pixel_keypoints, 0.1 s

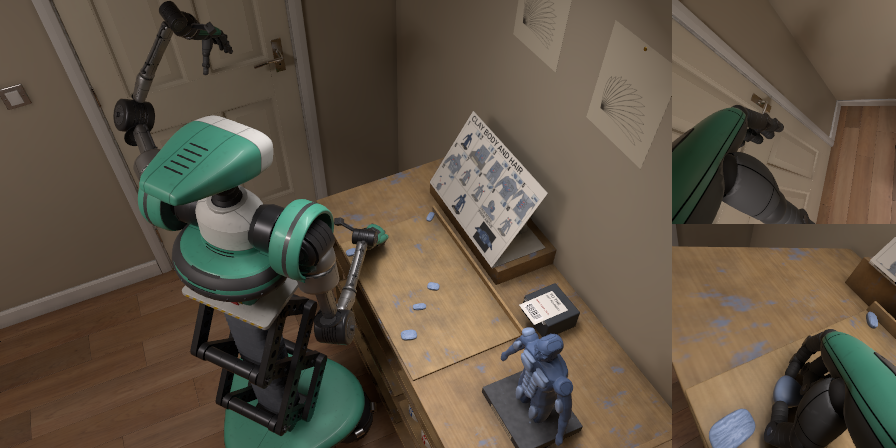R 105 73 2108, -13 56 82, 54 -66 53, 15, tips 17 26 107, 17 67 107, 7 45 63, -10 43 56, -22 41 51. L -349 -481 1828, 9 67 74, -47 68 -56, 96, tips 15 12 123, 21 -106 124, 4 -106 125, -13 -107 122, -28 -104 102. Base. Camera 1633, -9 -67 -74

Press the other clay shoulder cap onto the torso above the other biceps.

R539497491530529493533524490t500503499i500498499m500500500r500500501l500500500 L372200500 B500500500
